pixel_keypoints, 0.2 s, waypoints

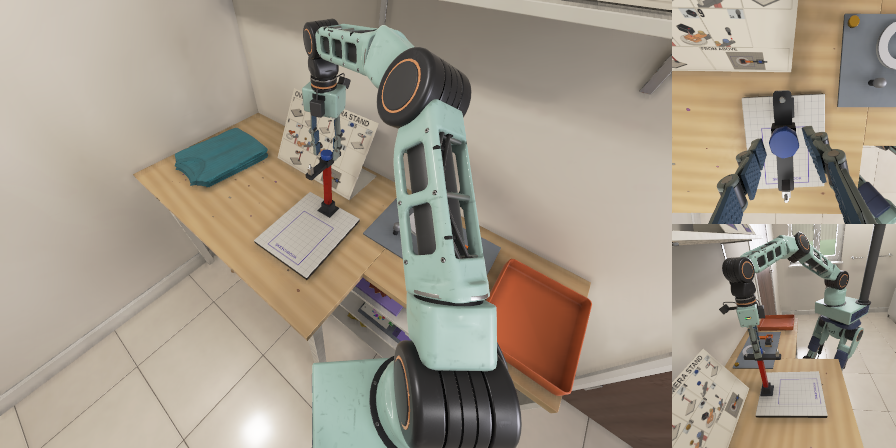R -29 -221 785, 0 63 77, 91 32 -26, 51. Base. Camera 753, 0 -63 -78

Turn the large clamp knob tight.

R488330500482385497497391504 B500500500
